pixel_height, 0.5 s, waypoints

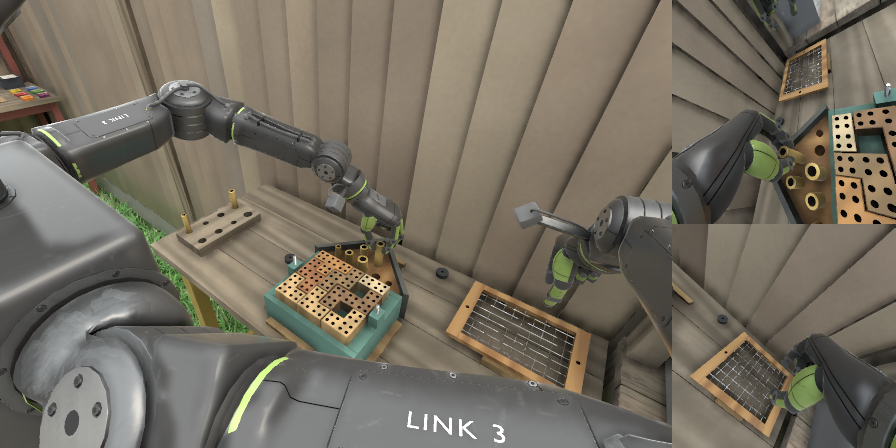R 356 403 364, 0 100 -1, 47 1 88, 24, tips 15 20 124, 15 74 126, 6 44 74, -10 40 66, -22 39 59. L 102 475 548, 3 100 2, -99 3 13, 11, tips 15 -33 124, 24 -57 126, 6 -60 125, -10 -43 56, -22 -42 51. Base. Camera 593, 1 60 80, 100 -1 0

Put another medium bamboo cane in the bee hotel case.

R550287189499500500501t500500500i500500500m500500500r500500499l501500499 L379250104500500500489t501489496i499507498m500506497r500500500l500500500 B500500500
